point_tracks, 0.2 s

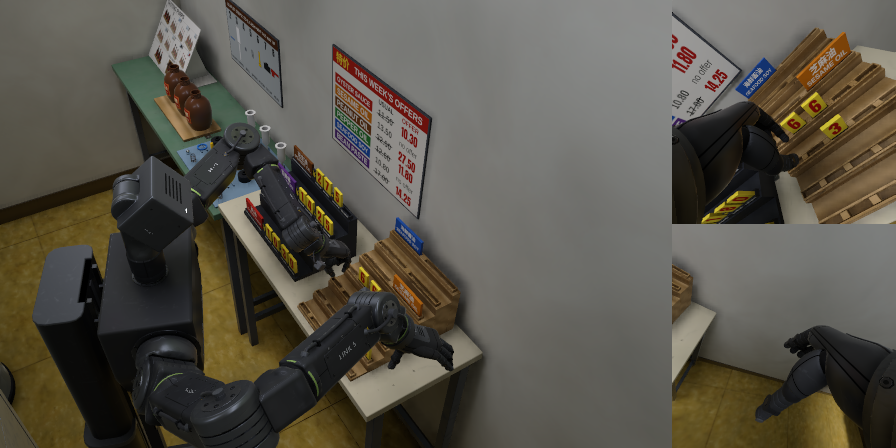R 152 254 1121, -1 74 67, 98 -12 14, 81, tips 13 -10 103, 18 89 104, 3 90 105, -11 90 102, -24 88 86. L 6 126 1601, 1 73 68, -86 36 -37, 11, tips 12 -23 104, 12 -56 105, 6 -37 62, -8 -34 56, -18 -33 50. Base. Camera 1344, 0 -74 -67
0: (423.9, 318.5, 1.040)
1: (390.9, 363.8, 1.114)
2: (443.1, 355.6, 1.128)
3: (0.013, -0.010, 0.103)
4: (0.018, 0.089, 0.104)
5: (0.003, 0.090, 0.105)
6: (-0.011, 0.090, 0.102)
7: (-0.024, 0.088, 0.086)
10: (337.0, 238.0, 1.520)
11: (332.4, 272.6, 1.596)
12: (342.3, 268.1, 1.607)
13: (0.012, -0.023, 0.104)
14: (0.012, -0.056, 0.105)
15: (0.006, -0.037, 0.062)
16: (-0.008, -0.034, 0.056)
17: (-0.018, -0.033, 0.050)
base: (0.000, 0.000, 0.000)

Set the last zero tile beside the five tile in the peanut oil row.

0: (424.0, 318.5, 1.040)
1: (390.9, 363.8, 1.113)
2: (443.2, 355.6, 1.128)
10: (336.9, 265.8, 1.482)
11: (331.8, 300.2, 1.557)
12: (341.9, 295.5, 1.568)
14: (0.013, -0.056, 0.105)
16: (-0.008, -0.034, 0.055)
17: (-0.018, -0.033, 0.049)
